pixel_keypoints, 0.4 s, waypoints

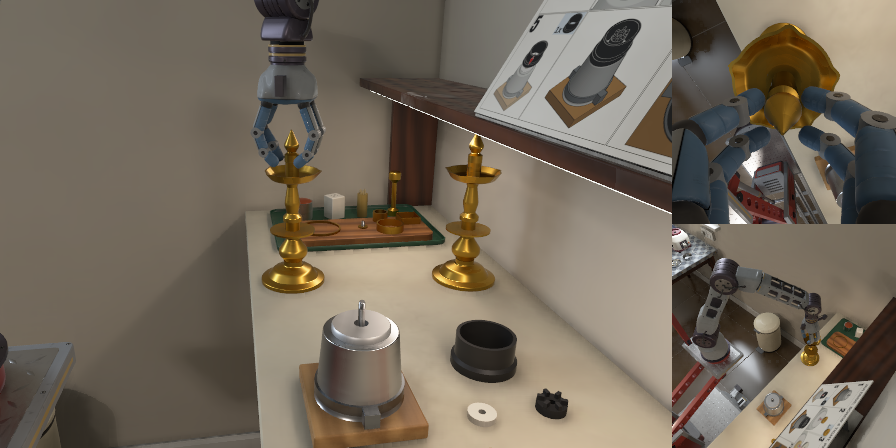R -78 -112 896, -1 94 33, 98 7 -16, 28, tips 18 -22 146, 18 22 146, -18 20 145, -18 -20 146. Base. Camera 426, 2 -94 -33

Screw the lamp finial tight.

R462288505450401482474395528t500500501i500501501m500502501r500498501 B500500500
